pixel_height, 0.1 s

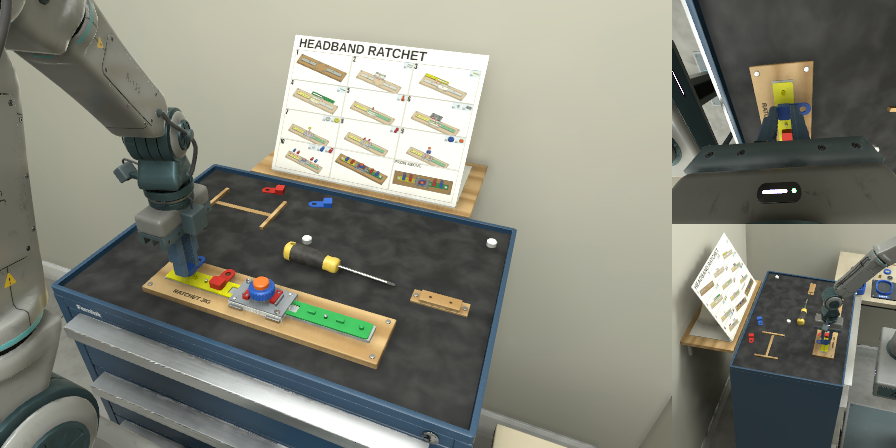R -239 491 599, 0 100 1, 39 0 92, 17. Base. Camera 538, 0 57 82, 100 0 0

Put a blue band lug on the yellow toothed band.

R187263046500500500483 B500500500
